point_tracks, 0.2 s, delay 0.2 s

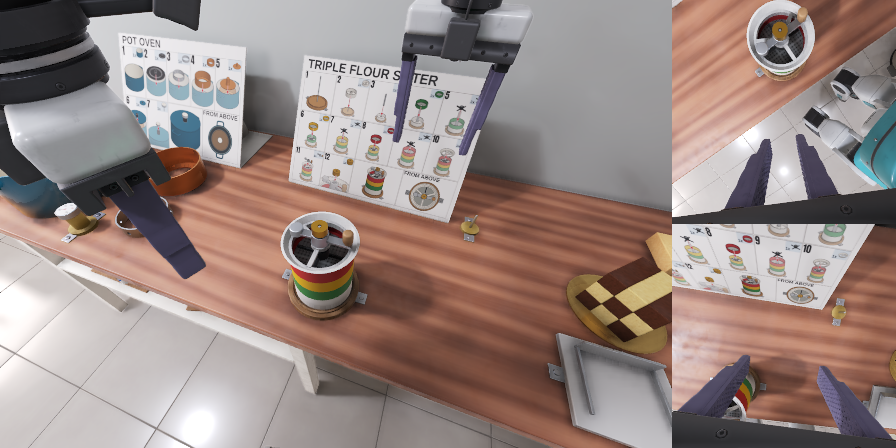R 150 -136 424, 0 67 74, 93 27 -24, 93. L -162 28 277, 1 66 75, 69 54 -48, 34. Base. Camera 1287, 0 -67 -74
0: (455.1, 50.5, 0.335)
1: (394.7, 131.0, 0.438)
2: (467.0, 144.5, 0.411)
10: (101.0, 149.3, 0.187)
11: (189.9, 265.5, 0.264)
12: (168.8, 235.1, 0.290)
base: (0.000, 0.000, 0.000)

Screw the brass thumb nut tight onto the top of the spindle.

0: (455.4, 50.7, 0.336)
1: (394.9, 131.1, 0.438)
2: (467.2, 144.6, 0.411)
10: (84.9, 153.8, 0.183)
11: (178.6, 271.4, 0.259)
12: (158.3, 240.0, 0.285)
